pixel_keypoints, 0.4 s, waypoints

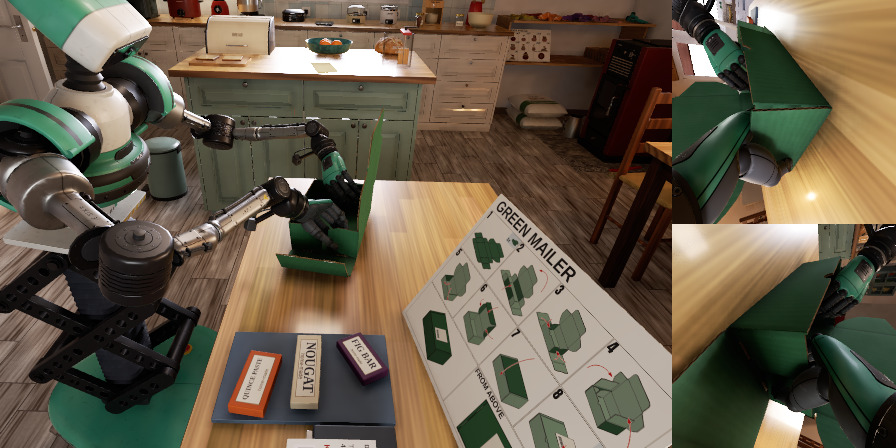R -2 43 1014, 64 73 23, 17 -42 89, 9, tips 16 33 125, 22 58 126, 4 57 123, -12 53 120, -27 54 108. L 38 -70 1207, 63 72 29, 18 -50 85, 4, tips 13 -40 123, 21 -58 123, 5 -59 124, -12 -60 121, -27 -60 109. Base. Camera 1400, 3 -85 -52

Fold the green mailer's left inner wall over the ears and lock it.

R458430426492498419496483440t499490500i499511499m500512502r500516501l500517501 L486420504513464499513468505t506471486i499510496m499506497r500502499l500501500 B500500500
